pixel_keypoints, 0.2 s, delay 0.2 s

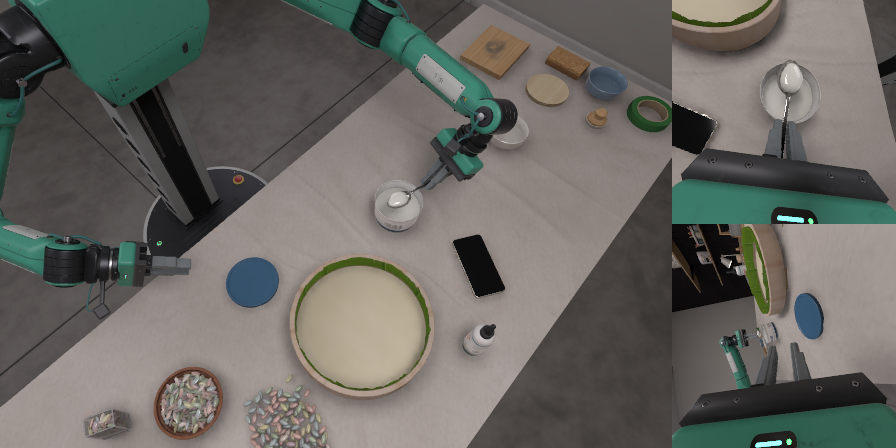R -311 88 922, 91 7 41, -39 48 78, 20. L 214 -96 1039, -48 56 67, -49 -81 32, 8. Camera 976, 0 -48 -88

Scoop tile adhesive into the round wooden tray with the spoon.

R284560500 L610417460576467461582477465
